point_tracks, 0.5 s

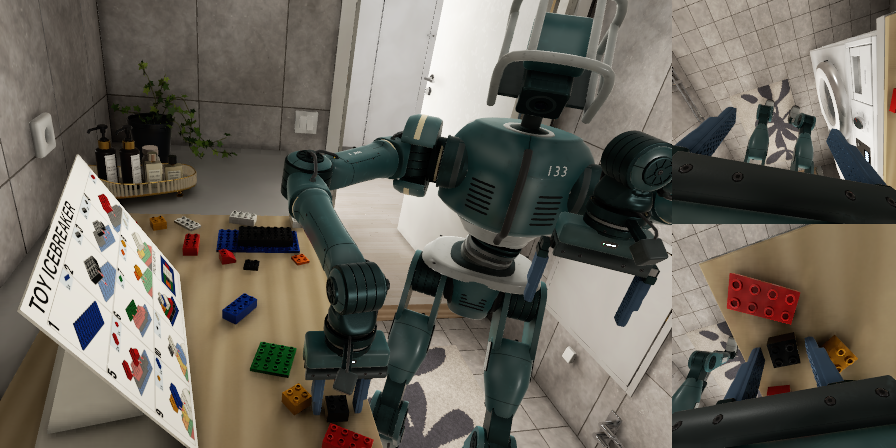R 2 264 654, -12 88 46, -98 -3 -18, 50. L 333 110 620, -12 88 45, -94 -24 23, 110. Base. Camera 562, 12 -88 -45
0: (346.8, 340.2, 0.599)
1: (359.5, 401.3, 0.661)
2: (312.8, 403.3, 0.648)
10: (608.4, 226.3, 0.566)
11: (525.7, 289.3, 0.635)
12: (625.2, 315.6, 0.605)
base: (0.000, 0.000, 0.000)

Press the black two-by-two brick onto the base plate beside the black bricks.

0: (346.9, 340.4, 0.600)
1: (350.4, 401.9, 0.658)
2: (322.4, 403.1, 0.651)
10: (608.3, 226.3, 0.566)
11: (525.7, 289.4, 0.635)
12: (625.1, 315.7, 0.605)
